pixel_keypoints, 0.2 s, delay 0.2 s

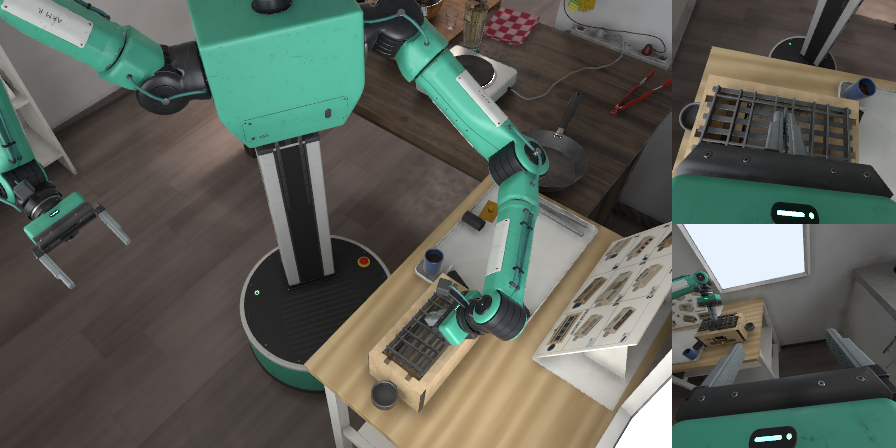R -431 64 1027, 72 69 -10, -66 62 -42, 110. L 207 201 1209, -42 17 89, 67 -61 43, 4. Base. Camera 1242, -6 -62 -78

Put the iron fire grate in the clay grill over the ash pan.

R218482500291517500231586500 L630642512597639510592647512 B500500500
